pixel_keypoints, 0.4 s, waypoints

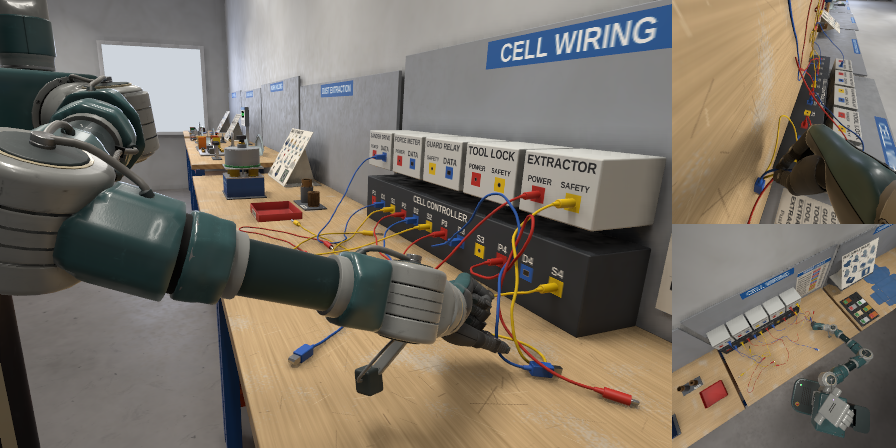R 210 156 577, 84 49 24, -13 -26 96, 0, tips 15 39 125, 17 50 125, 6 45 63, -10 43 56, -22 42 51. Base. Camera 339, 1 -97 -25

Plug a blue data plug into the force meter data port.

R576626463655703450649691452t502520492i504482492m500500500r500501500l500500500 B500500500
